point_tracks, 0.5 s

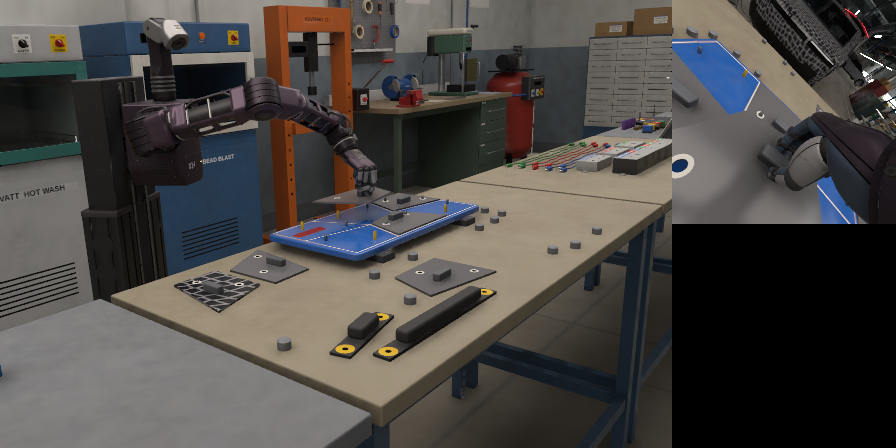R 80 -88 1713, 3 97 26, 77 14 -63, 13, tips 13 22 104, 20 48 105, 5 48 105, -9 35 47, -18 35 43. Base. Camera 468, -3 -96 -26
0: (363.6, 146.2, 1.683)
1: (359.7, 189.7, 1.724)
2: (369.4, 191.0, 1.703)
3: (0.013, 0.022, 0.104)
4: (0.020, 0.048, 0.105)
5: (0.005, 0.048, 0.105)
6: (-0.009, 0.035, 0.047)
7: (-0.018, 0.035, 0.043)
base: (0.000, 0.000, 0.000)

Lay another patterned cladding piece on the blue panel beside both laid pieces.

0: (365.5, 157.3, 1.680)
1: (362.5, 200.6, 1.719)
2: (368.4, 201.7, 1.707)
3: (0.014, 0.036, 0.100)
4: (0.019, 0.040, 0.102)
5: (0.004, 0.040, 0.101)
